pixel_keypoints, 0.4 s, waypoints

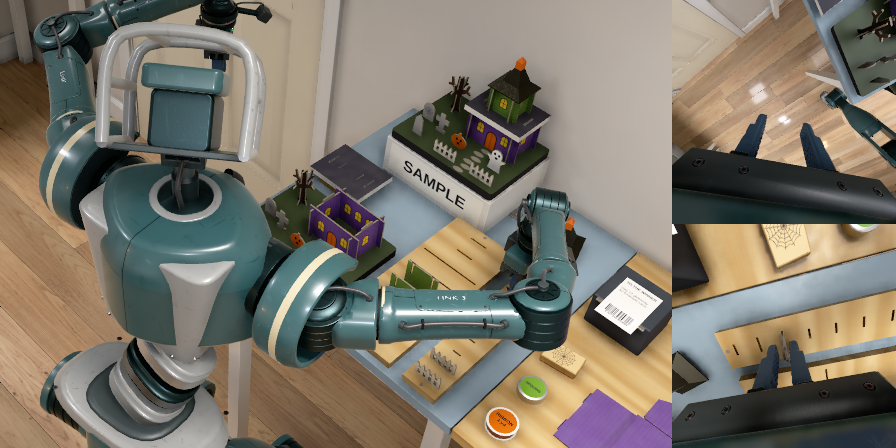R 334 118 1726, -10 70 71, -69 46 -55, 16. L -229 -294 1845, -9 71 70, -1 70 -71, 48. Base. Camera 1320, 9 -70 -71

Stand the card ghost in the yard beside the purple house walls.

R695532503685591503673606503 L383199500381291500385261500 B500500500
